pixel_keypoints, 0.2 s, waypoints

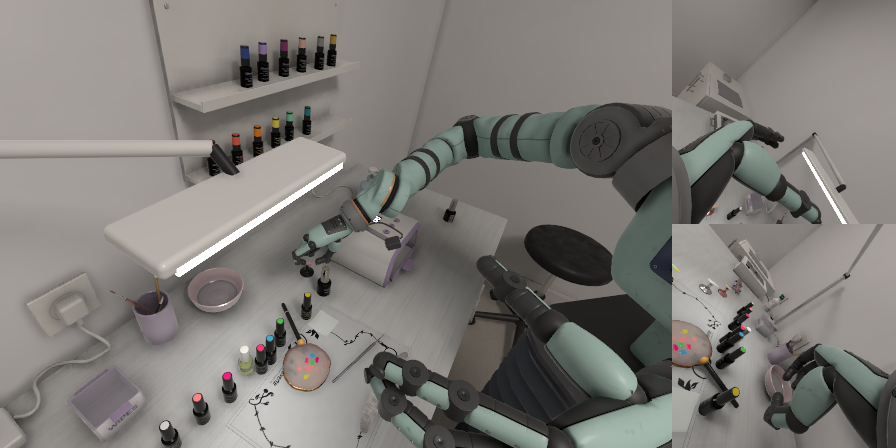R -52 78 651, -41 72 56, -82 -2 -58, 11, tips 15 23 90, 14 56 92, 5 36 62. L 62 51 187, -68 -55 49, 73 -45 51, 81, tips 13 10 103, 18 -89 104, 3 -89 105. Camera 588, 10 -79 -60

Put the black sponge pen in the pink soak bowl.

R488500510473566508462568514t500500500i499500500m500500500 L864903500
